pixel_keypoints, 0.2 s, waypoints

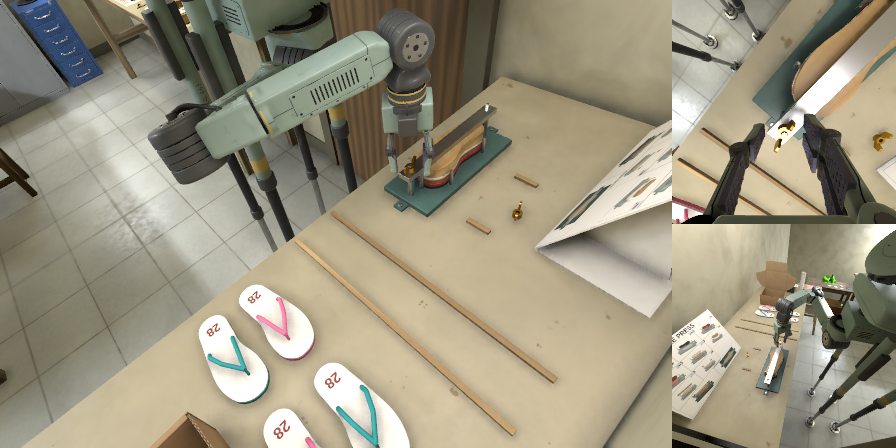R 144 -120 771, 18 63 75, 98 -3 -20, 48. Base. Camera 632, -17 -63 -76

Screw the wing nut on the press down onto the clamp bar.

R570330500557417486588398514 B500500500
